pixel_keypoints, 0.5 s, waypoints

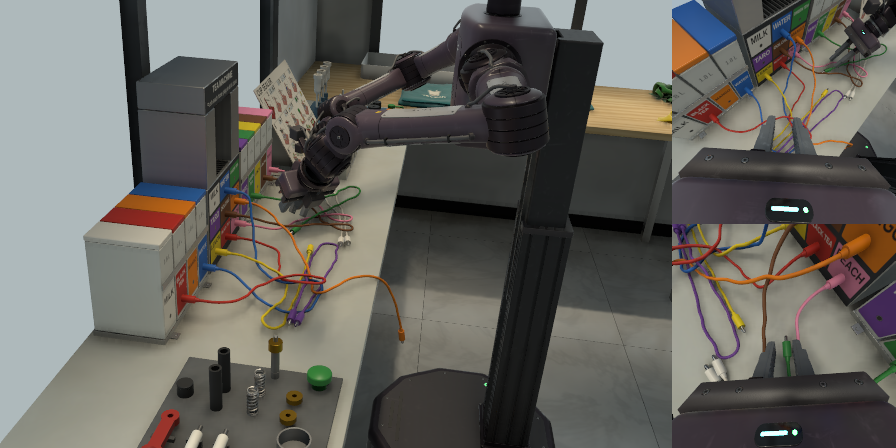R -97 -35 1863, -36 93 -8, -83 -28 48, 24. L -91 -40 1462, -38 40 83, 86 -19 48, 24. Base. Camera 1620, 5 -90 -44

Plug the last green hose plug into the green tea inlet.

R480415507 L475429500 B500500500
